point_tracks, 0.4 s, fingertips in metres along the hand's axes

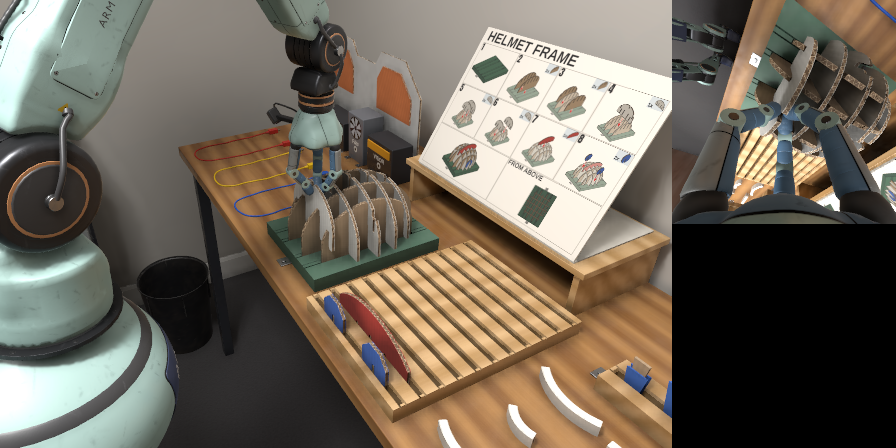R -36 -68 987, -2 84 55, 88 -24 40, 2, tips 0 -12 146, 5 5 146, -6 5 146. Base. Camera 587, -1 -85 -53
0: (315.2, 123.1, 0.921)
1: (309.5, 186.5, 0.983)
2: (320.4, 184.0, 0.991)
3 thumb: (0.000, -0.012, 0.146)
4 index: (0.005, 0.005, 0.146)
5 middle: (-0.006, 0.005, 0.146)
base: (0.000, 0.000, 0.000)

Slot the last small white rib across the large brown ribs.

0: (315.1, 123.9, 0.922)
1: (304.9, 188.3, 0.980)
2: (324.8, 183.6, 0.996)
3 thumb: (0.000, -0.021, 0.146)
4 index: (0.014, 0.009, 0.146)
5 middle: (-0.015, 0.009, 0.146)
